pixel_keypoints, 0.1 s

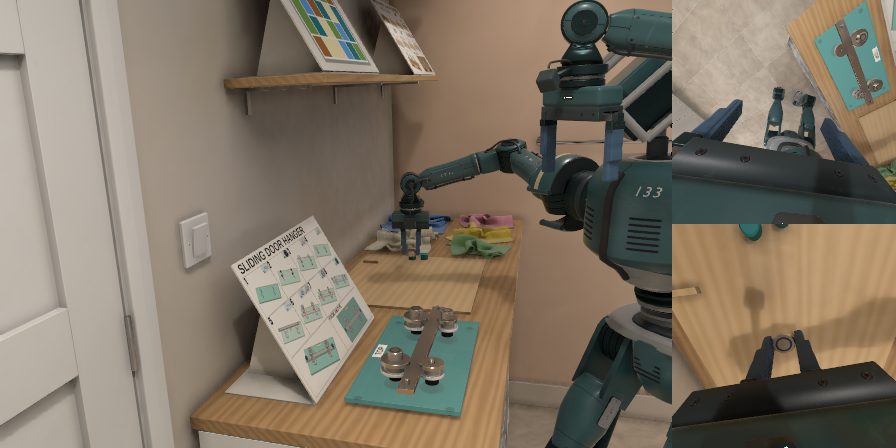R 230 81 1762, 4 97 23, 98 1 -22, 29. L 366 -84 873, 5 97 23, -40 -19 90, 110. Base. Camera 570, -5 -97 -23

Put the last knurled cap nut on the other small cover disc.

R574485468568544467582543471 L742295500 B500500500
